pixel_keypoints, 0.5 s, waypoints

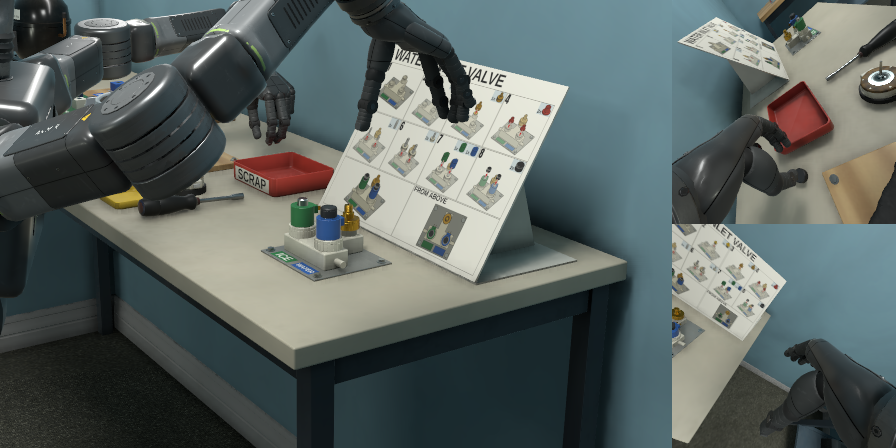R 81 -125 1288, -1 95 31, 85 -16 50, 96, tips 15 -12 123, 21 106 124, 4 106 125, -13 107 122, -28 104 102. L -134 -169 2114, -1 95 30, -63 -24 74, 35, tips 15 -22 124, 23 -72 125, 6 -72 125, -10 -40 66, -21 -39 60. Camera 564, 1 -95 -31

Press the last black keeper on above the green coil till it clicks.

R572181500527346500609329500 L426279512419367511434375513t500500500m500500500r500500500l500500500
